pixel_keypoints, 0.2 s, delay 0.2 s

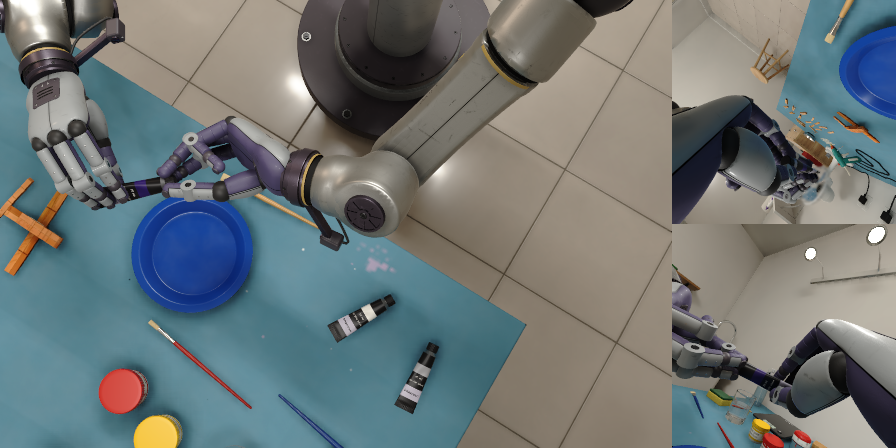R -262 -40 762, 40 84 37, 9 36 -93, 2, tips 17 39 137, 23 59 138, 6 57 138, -12 54 133. L -192 -52 766, -96 29 -2, 25 79 -57, 6, tips 14 -38 137, 23 -61 138, 5 -59 138, -11 -28 71. Camera 1683, 0 -17 -99

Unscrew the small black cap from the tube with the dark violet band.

R224311500282446497277452502t501524491i498480491m500498498r501493496 L432375509342444504338426497t508473489i499514495m500514492r500501501
